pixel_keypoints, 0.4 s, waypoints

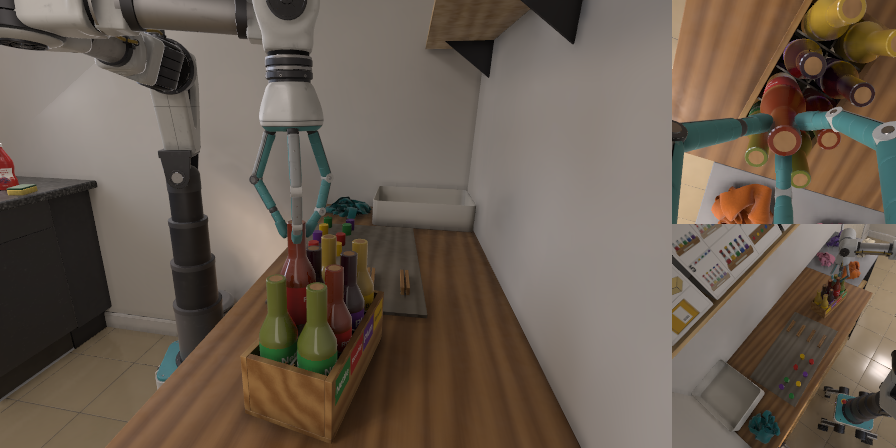R -58 12 528, 1 95 30, 93 10 -34, 21, tips 0 -17 199, 15 8 199, -14 8 199. Base. Camera 427, 1 -95 -30

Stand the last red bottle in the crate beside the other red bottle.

R457443533447557532474564530t499524492i466478482m533481483 B500500500
